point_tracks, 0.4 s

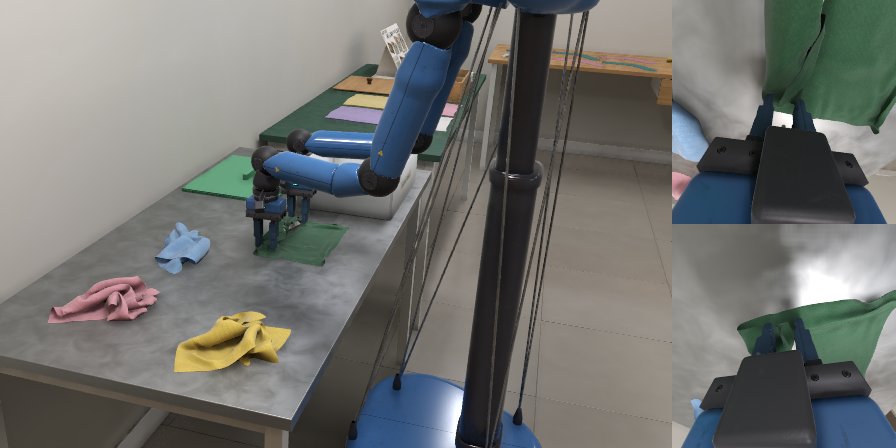R -109 -20 2100, -4 93 38, 96 14 -24, 30. L -183 48 1905, -4 92 38, 96 14 -25, 30. Base. Camera 1612, 4 -92 -38
0: (298.0, 176.6, 2.055)
1: (289.1, 214.8, 2.106)
2: (305.4, 217.2, 2.094)
10: (265.2, 198.3, 1.860)
11: (274.1, 242.5, 1.899)
12: (256.4, 239.7, 1.911)
base: (0.000, 0.000, 0.000)

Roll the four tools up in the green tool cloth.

0: (298.0, 176.6, 2.055)
1: (290.3, 215.0, 2.105)
2: (304.1, 217.0, 2.095)
10: (265.2, 198.2, 1.860)
11: (272.7, 242.2, 1.900)
12: (257.8, 239.9, 1.910)
